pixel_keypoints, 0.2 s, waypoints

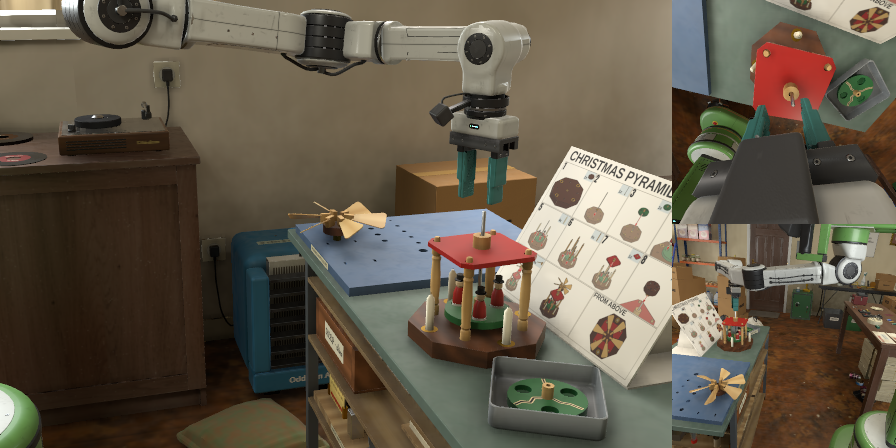R 226 -50 1260, 0 95 31, 69 22 -69, 44. Base. Camera 571, 1 -95 -30

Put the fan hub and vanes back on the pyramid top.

R632295520602399530654415510 B500500500
